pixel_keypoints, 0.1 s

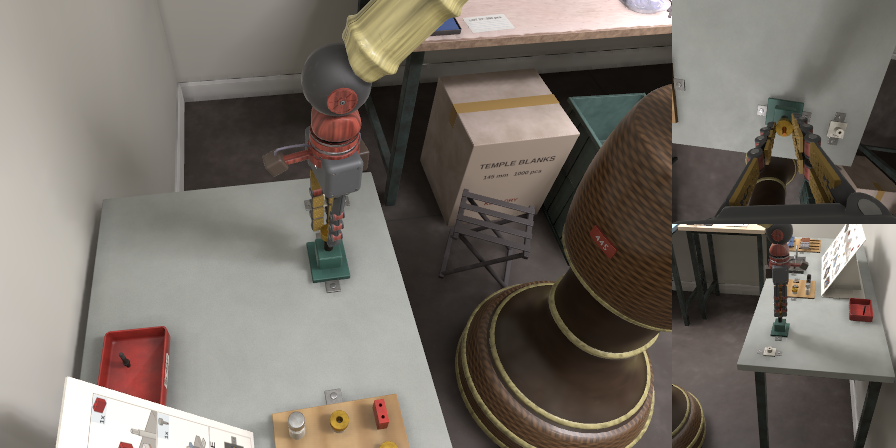R -10 5 823, -4 62 78, -36 -74 57, 26. Camera 748, 4 -62 -79

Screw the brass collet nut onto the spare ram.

R495424501500524496487482506
